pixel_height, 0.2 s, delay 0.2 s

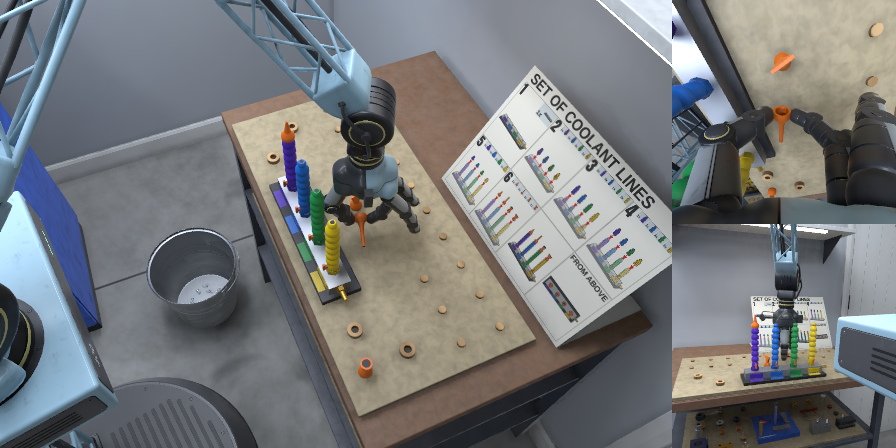R 51 885 613, 1 100 1, 100 -1 7, 19, tips 0 -25 176, 30 104 173, 0 17 178, -30 97 175. Base. Camera 957, 0 83 56, 100 0 0

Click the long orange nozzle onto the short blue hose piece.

R378221076500500500485t500508498i500504498m500489496r500497501 B500500500
